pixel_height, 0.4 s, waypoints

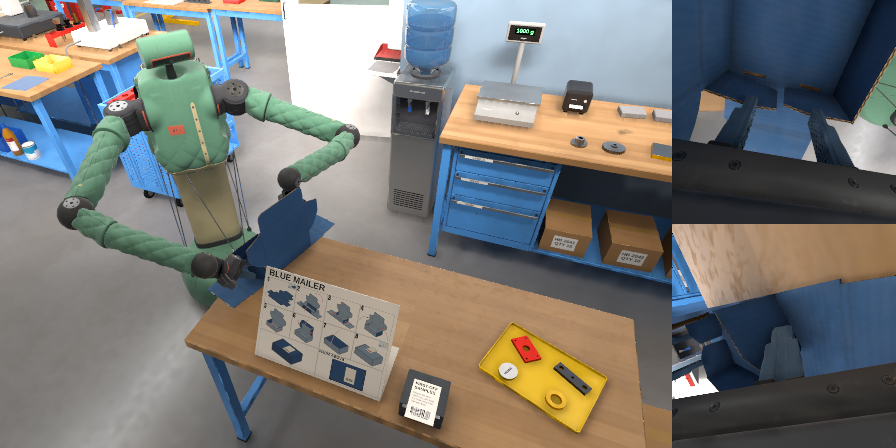R -357 1177 1090, 59 70 41, -45 70 -56, 0. L -210 1127 1334, 0 100 0, -79 0 61, 57. Base. Camera 1212, -3 65 76, 100 4 0

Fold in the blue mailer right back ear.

R259266033480510501501 L294222078500500500501 B500500500
